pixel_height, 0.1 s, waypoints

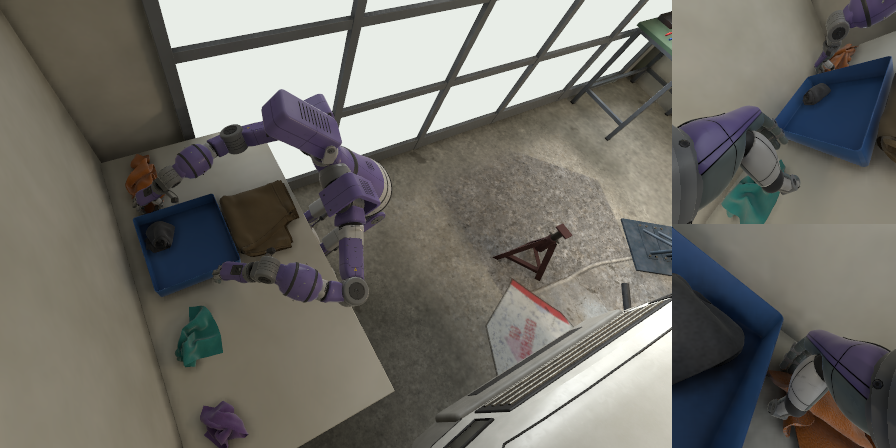R -560 1452 787, -10 99 7, -93 -7 -36, 50, tips 14 13 124, 21 78 125, 4 78 125, -13 77 122. L -180 1305 458, -17 99 2, 97 17 -14, 51, tips 15 -14 124, 21 -80 126, 4 -80 126, -12 -81 122. Base. Camera 1469, 13 87 47, 99 -15 0

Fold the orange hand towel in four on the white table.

R150208013500500501472t502524496i500489499m500495499r500496500 L230275164500499501499t500500500i500501500m500501500r500501500 B500500500
